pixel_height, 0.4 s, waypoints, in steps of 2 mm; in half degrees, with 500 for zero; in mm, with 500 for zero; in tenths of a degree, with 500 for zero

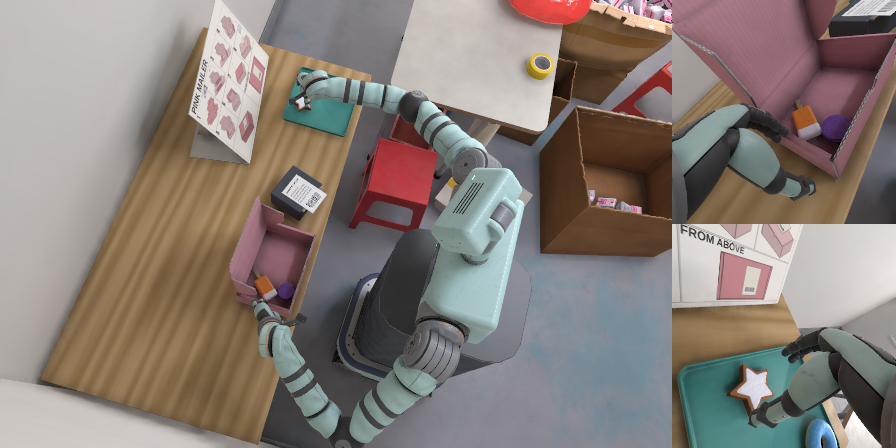R 18 1507 1015, 1 100 0, -28 0 96, 73, tips 13 -4 104, 17 82 105, 4 82 105. L -50 1489 291, 27 95 15, 72 -9 -69, 60, tips 13 -3 104, 18 -75 106, 3 -75 105. Base. Camera 2380, 8 93 35, 100 -8 0

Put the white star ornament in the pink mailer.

R302091435500505501501t500500500i500499500m500500500 L272312442499500498501t500500500i499499500m500500500 B500500500
